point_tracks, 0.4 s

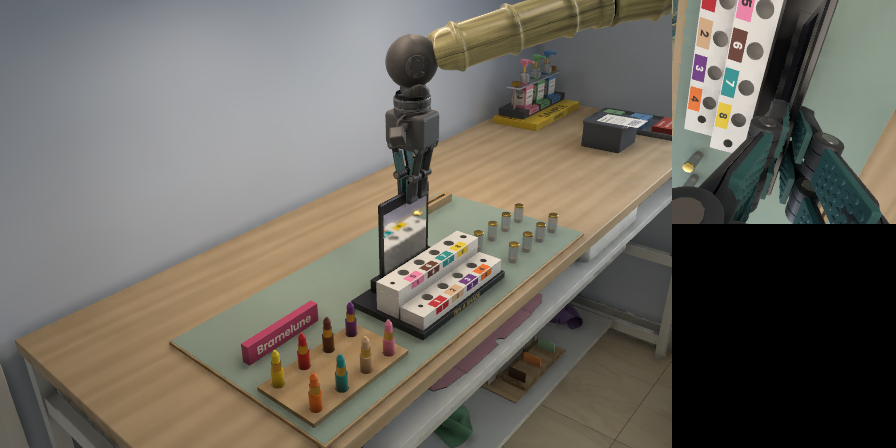R 139 -60 1169, 6 89 44, -73 -27 63, 6. Base. Camera 1519, -5 -90 -44
0: (411.5, 126.1, 1.116)
1: (417.5, 191.6, 1.161)
2: (406.0, 188.3, 1.177)
base: (0.000, 0.000, 0.000)

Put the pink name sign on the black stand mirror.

0: (411.6, 126.1, 1.117)
1: (424.5, 193.6, 1.152)
2: (399.5, 186.4, 1.187)
